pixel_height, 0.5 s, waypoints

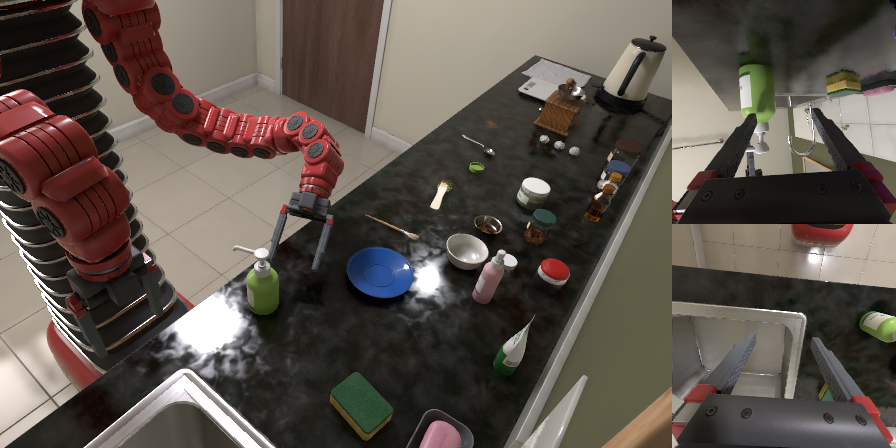R -249 579 388, 0 100 0, 62 0 78, 80. L -28 678 630, -22 45 -87, 97 0 -24, 80. Camera 774, 6 67 74, 100 -8 0

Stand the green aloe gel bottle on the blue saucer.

R128326195500500500500 L262280066495509501500
